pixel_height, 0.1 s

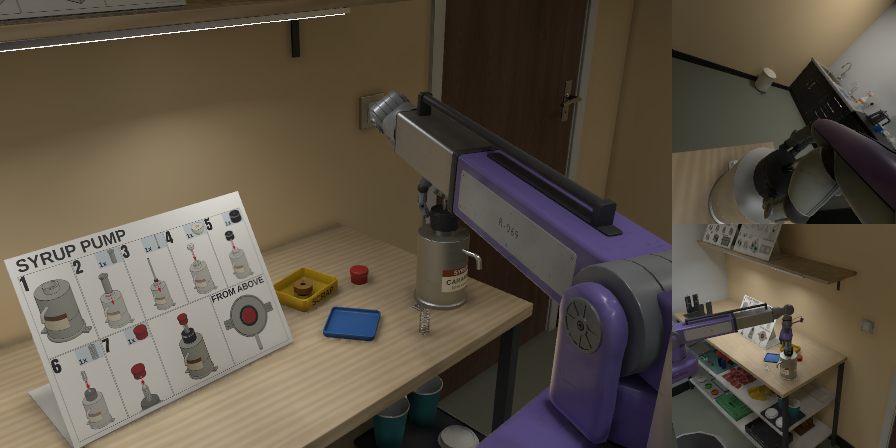R 211 504 1237, -1 100 0, 100 1 -7, 58, tips 14 11 122, 24 84 123, 6 84 123, -8 28 64, -17 31 57. Base. Camera 697, -1 39 92, 100 1 0

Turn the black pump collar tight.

R444211194500442500510t501496500i500505500m500506500r500501505l500500508 B500500500
